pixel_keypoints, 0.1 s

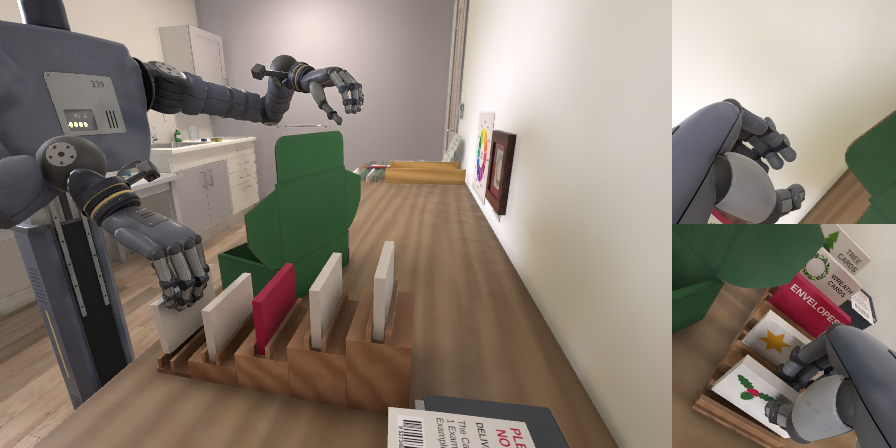R -213 99 477, 12 95 29, 96 -4 -26, 7, tips 16 35 124, 22 58 125, 4 57 125, -12 56 122, -27 56 109. L 15 -234 706, 44 89 -11, -59 39 70, 22, tips 14 -28 124, 21 -65 126, 4 -65 126, -12 -66 122, -28 -68 109. Camera 327, -2 -95 -31

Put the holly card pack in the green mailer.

R323432478342559476354559480t501516494i499492497m500498499r500497499l500499500 L481263500t500500501i500500500m500500500r500500500l500500500
